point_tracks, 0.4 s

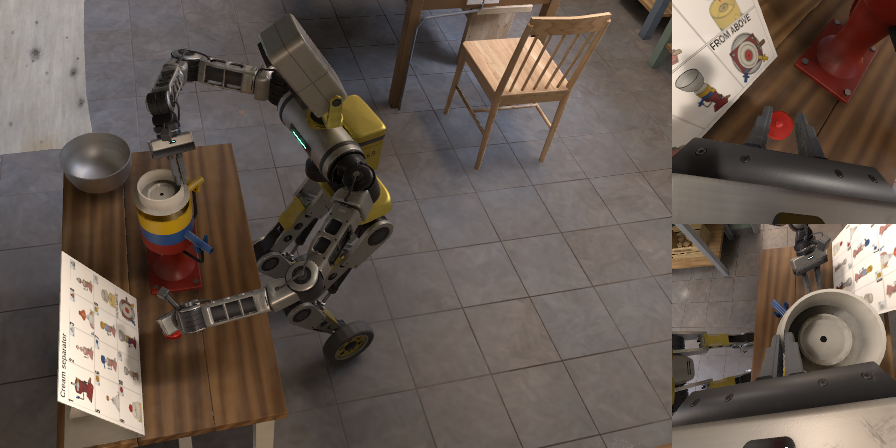R -415 -117 1746, 20 94 27, -89 28 -35, 5. L -452 251 1786, -49 8 87, 77 -44 47, 32. Base. Camera 1643, 9 -65 -76
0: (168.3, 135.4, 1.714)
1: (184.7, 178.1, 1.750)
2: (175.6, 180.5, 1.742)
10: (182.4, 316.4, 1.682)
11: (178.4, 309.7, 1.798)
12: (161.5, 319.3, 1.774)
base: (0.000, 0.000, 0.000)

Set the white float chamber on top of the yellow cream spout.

0: (170.0, 143.1, 1.734)
1: (185.2, 185.3, 1.769)
2: (177.8, 187.3, 1.762)
10: (182.4, 316.4, 1.682)
11: (178.4, 309.7, 1.798)
12: (161.5, 319.2, 1.774)
